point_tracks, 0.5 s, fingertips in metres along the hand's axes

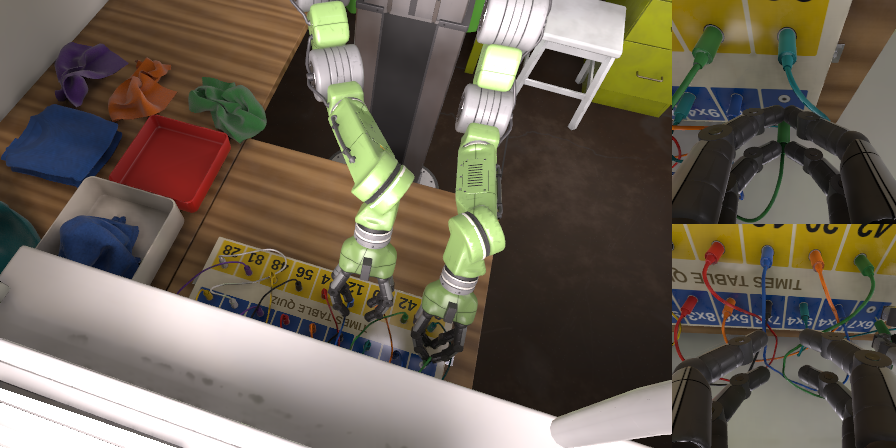R 41 147 808, -11 83 55, 98 19 -8, 26, tips 18 -21 146, 18 21 147, -18 21 146, -18 -21 146. L 178 232 838, -18 86 48, 95 27 -12, 0, tips 18 6 147, 18 -7 147, -18 -9 147, -18 9 147. Base. Camera 942, 2 -48 -88
0: (368.1, 251.7, 0.742)
1: (345.4, 301.7, 0.810)
2: (370.4, 306.8, 0.807)
3 thumb: (0.018, -0.021, 0.146)
4 index: (0.018, 0.021, 0.147)
5 middle: (-0.018, 0.021, 0.146)
6 ring: (-0.018, -0.021, 0.146)
10: (449.8, 297.0, 0.780)
11: (435.5, 348.5, 0.837)
12: (425.0, 345.2, 0.839)
13 thumb: (0.018, 0.006, 0.147)
14 index: (0.018, -0.007, 0.147)
15 middle: (-0.018, -0.009, 0.147)
16 ring: (-0.018, 0.009, 0.147)
base: (0.000, 0.000, 0.000)

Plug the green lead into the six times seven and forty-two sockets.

0: (368.0, 251.6, 0.742)
1: (345.2, 301.6, 0.810)
2: (370.5, 306.7, 0.807)
3 thumb: (0.018, -0.021, 0.147)
5 middle: (-0.018, 0.021, 0.147)
10: (447.9, 299.5, 0.791)
11: (433.8, 349.3, 0.850)
12: (423.5, 346.1, 0.852)
13 thumb: (0.018, 0.002, 0.145)
14 index: (0.018, -0.001, 0.144)
15 middle: (-0.018, -0.002, 0.144)
16 ring: (-0.018, 0.001, 0.144)
